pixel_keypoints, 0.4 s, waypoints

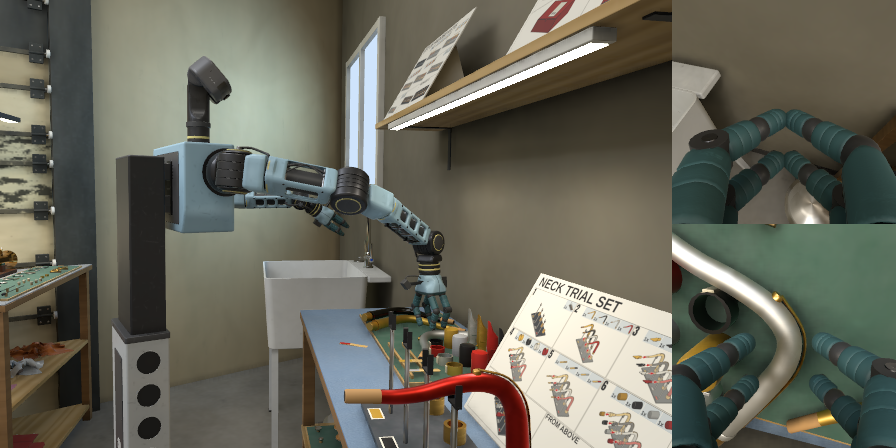R 264 271 1402, 4 100 2, -43 0 90, 40, tips 19 -28 131, 19 28 131, -19 28 131, -19 -28 131. L 28 21 2019, 74 53 42, 43 11 -90, 0, tips 18 8 131, 19 -5 130, -19 -6 130, -19 7 130. Base. Camera 427, 1 -100 -7

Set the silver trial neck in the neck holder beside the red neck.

R593598502600665505590660499t500505500i500495500m500495500r500505500 L484482500t500498499i500504499m500503499r500497498 B500500500
